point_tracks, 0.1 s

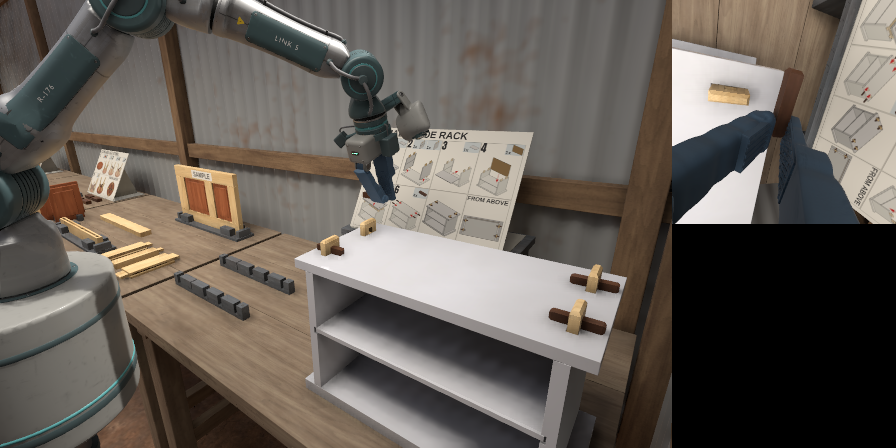R 105 -60 815, 25 82 52, 65 -54 53, 11. Base. Camera 1361, -5 -94 -33
0: (374.1, 141.1, 0.752)
1: (380.9, 197.9, 0.807)
2: (389.5, 190.6, 0.823)
base: (0.000, 0.000, 0.000)

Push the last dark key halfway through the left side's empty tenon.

0: (378.9, 142.7, 0.707)
1: (386.9, 201.6, 0.764)
2: (393.7, 194.8, 0.779)
